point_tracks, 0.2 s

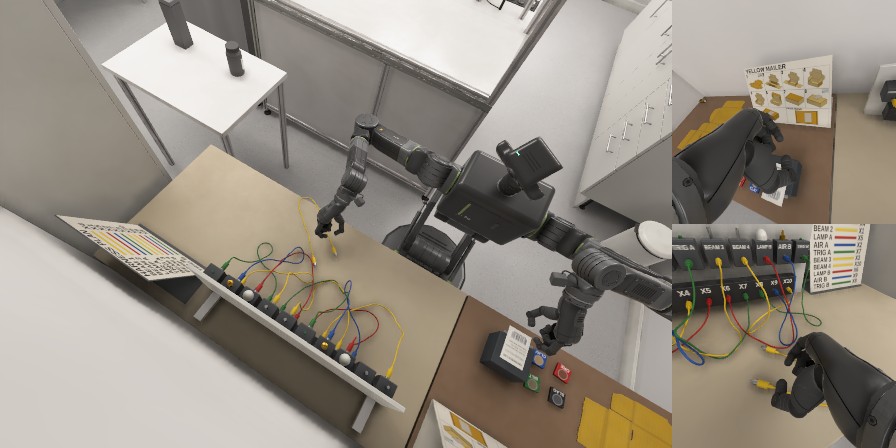R -18 46 1138, 8 83 55, -95 23 -20, 12, tips 17 28 106, 17 66 108, 7 44 74, -10 40 66, -21 39 60. L 491 273 792, -36 43 83, -7 -90 43, 12, tips 17 -28 107, 17 -66 108, 6 -43 74, -10 -40 66, -21 -39 59. Base. Camera 1105, 9 -44 -89
0: (326.9, 207.3, 1.072)
1: (334.3, 234.7, 1.142)
2: (325.7, 236.8, 1.135)
3: (0.017, 0.028, 0.106)
4: (0.017, 0.066, 0.108)
5: (0.007, 0.044, 0.074)
6: (-0.010, 0.040, 0.066)
7: (-0.021, 0.039, 0.060)
10: (577.4, 323.7, 0.693)
11: (527.6, 324.9, 0.799)
12: (532.0, 338.2, 0.785)
13: (0.017, -0.028, 0.107)
14: (0.017, -0.066, 0.108)
15: (0.006, -0.043, 0.074)
16: (-0.010, -0.040, 0.066)
17: (-0.021, -0.039, 0.059)
base: (0.000, 0.000, 0.000)

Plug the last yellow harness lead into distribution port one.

0: (326.7, 211.1, 1.092)
1: (334.7, 237.6, 1.162)
2: (326.3, 240.0, 1.155)
10: (577.5, 323.8, 0.693)
11: (527.6, 324.8, 0.799)
12: (532.0, 338.3, 0.785)
15: (0.006, -0.044, 0.073)
16: (-0.010, -0.040, 0.065)
